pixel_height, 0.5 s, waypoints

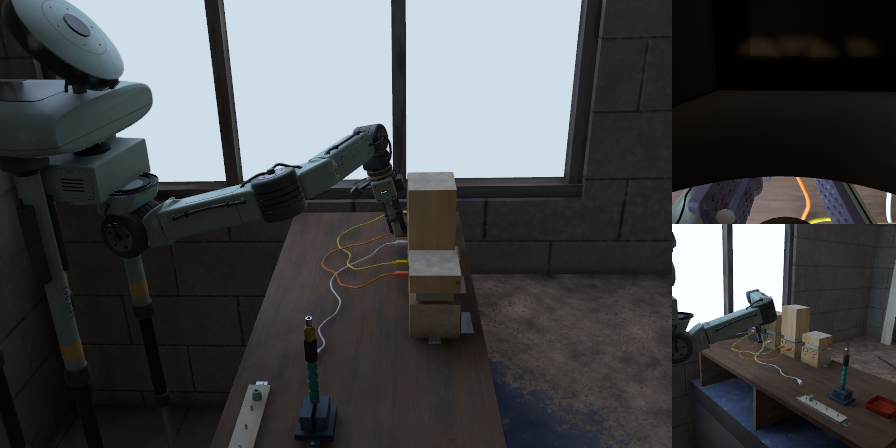R 124 706 1532, 26 97 -2, -8 0 -100, 12. Base. Camera 768, -2 41 91, 100 5 0

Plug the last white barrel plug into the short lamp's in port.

R394224070500504500519 B500500500
